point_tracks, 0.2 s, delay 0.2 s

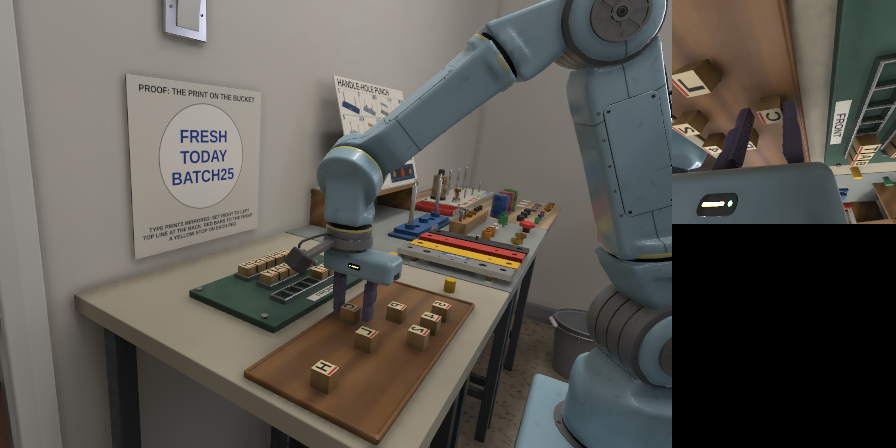R 10 116 597, -7 97 25, -85 -19 50, 35. Camera 291, 8 -96 -25
0: (348.5, 223.0, 0.567)
1: (358.3, 307.9, 0.583)
2: (325.9, 297.0, 0.611)

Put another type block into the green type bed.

0: (348.9, 223.4, 0.565)
1: (354.3, 306.8, 0.587)
2: (330.1, 298.4, 0.607)
